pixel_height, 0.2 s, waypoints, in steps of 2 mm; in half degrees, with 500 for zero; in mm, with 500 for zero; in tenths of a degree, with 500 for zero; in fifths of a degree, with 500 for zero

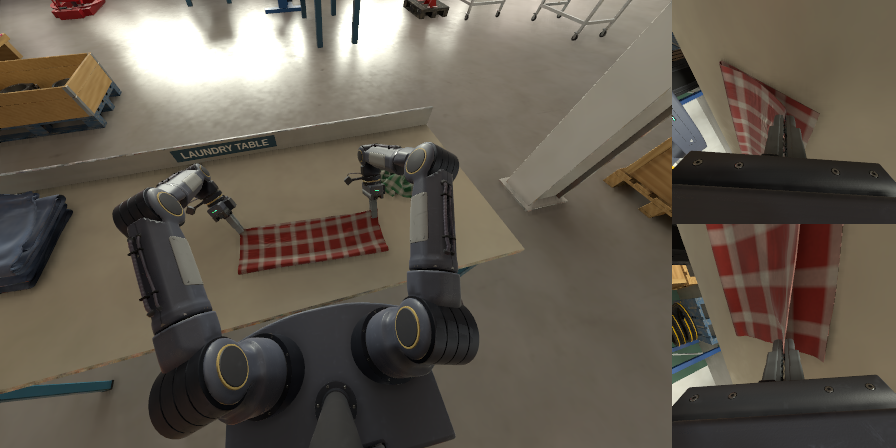R 146 711 496, 12 80 -58, -16 60 78, 2. L -354 709 427, 48 77 -43, -17 56 81, 2. Base. Head -12 57. Camera 1569, 0 84 54, 100 0 0

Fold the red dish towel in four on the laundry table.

R372213425497500499498 L240228426498500500498 B500500500
